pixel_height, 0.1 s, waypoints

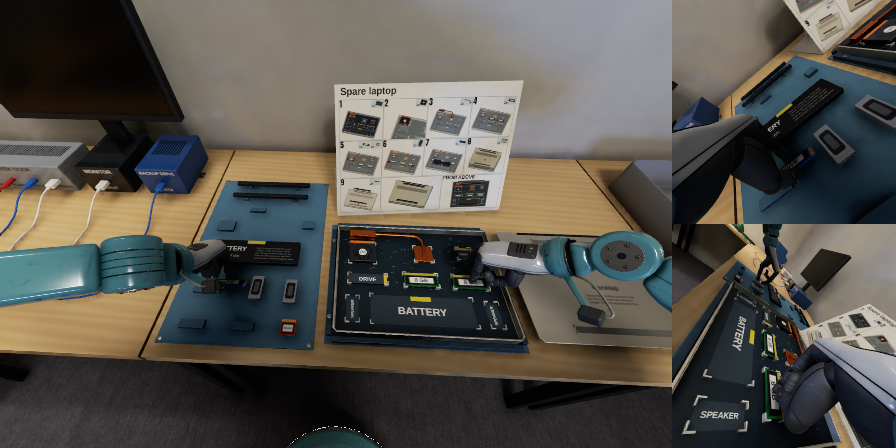R 280 496 264, -12 99 7, -84 -14 53, 0, tips 21 44 81, 17 49 125, 6 43 75. L -228 512 270, 8 99 -10, -4 -10 -99, 4, tips 15 -33 124, 16 -59 125, 6 -44 71. Base. Camera 529, 0 77 63, 100 0 0

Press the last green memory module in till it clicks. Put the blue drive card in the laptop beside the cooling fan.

R476273047500500500500t500500500i499500500m500500500 L225279017500500500496t501489497i501507498m500500497 B501500500
